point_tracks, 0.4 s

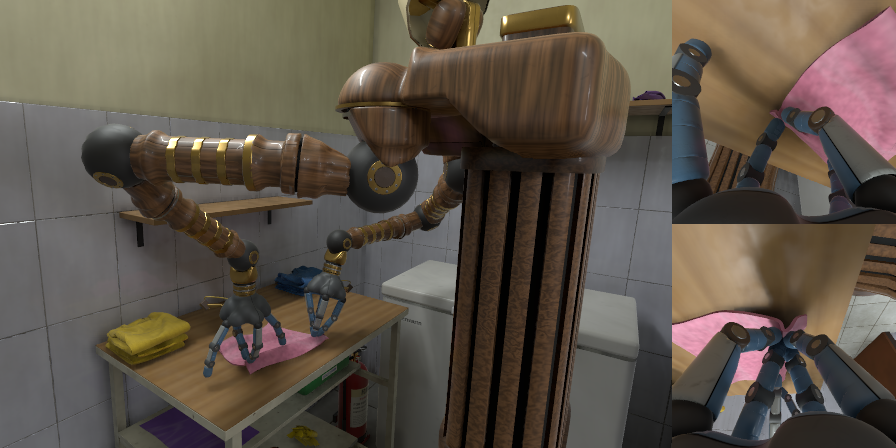R -62 329 1231, -26 96 -8, 7 -7 -100, 8, tips 0 -17 179, 9 2 181, -3 10 183, -4 -4 181. L -241 357 1074, 0 98 20, -69 -14 71, 2, tips 0 9 179, 115 0 177, 0 -12 179, -115 0 177. Base. Camera 592, 3 -98 -17
0: (325.0, 290.8, 1.241)
1: (315.0, 327.4, 1.245)
2: (315.1, 329.2, 1.217)
3: (0.000, -0.017, 0.179)
4: (0.009, 0.002, 0.181)
5: (-0.003, 0.010, 0.183)
6: (-0.004, -0.004, 0.181)
10: (244.9, 312.8, 1.050)
11: (244.7, 352.4, 1.081)
12: (249.0, 355.4, 1.066)
13: (0.000, 0.009, 0.179)
14: (0.115, 0.000, 0.177)
15: (0.000, -0.012, 0.179)
16: (-0.115, 0.000, 0.177)
base: (0.000, 0.000, 0.000)

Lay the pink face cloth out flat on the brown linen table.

0: (325.0, 291.3, 1.241)
1: (315.0, 328.1, 1.241)
2: (315.2, 329.4, 1.221)
3: (0.000, -0.010, 0.175)
4: (-0.007, 0.000, 0.171)
5: (0.000, -0.010, 0.172)
6: (0.012, 0.000, 0.173)
10: (244.8, 312.9, 1.050)
11: (244.8, 352.6, 1.081)
12: (248.7, 355.4, 1.067)
13: (0.000, 0.000, 0.174)
15: (0.000, 0.000, 0.172)
